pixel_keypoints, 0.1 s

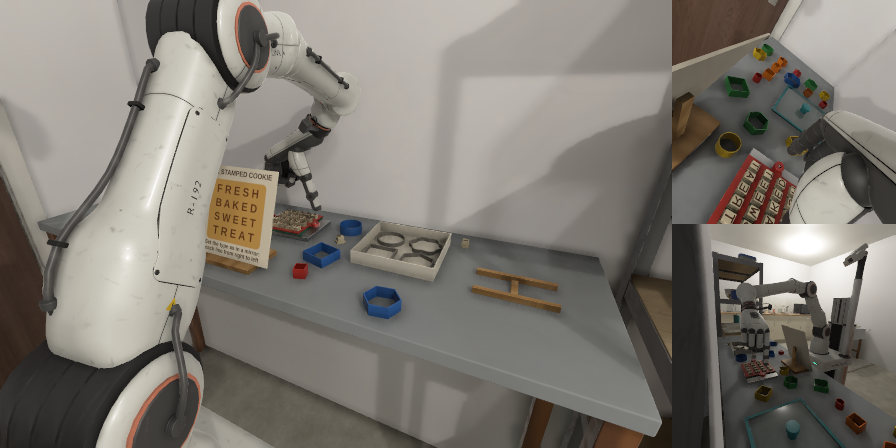R -121 -63 878, 2 92 40, -89 -17 42, 96, tips 22 -13 176, 21 146 177, 9 62 105, -14 57 93, -31 57 81. Base. Camera 1189, -2 -92 -39

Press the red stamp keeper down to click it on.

R443375464468451463428442469t500498499i500502499m500500500r500500500l501500502 B500500500
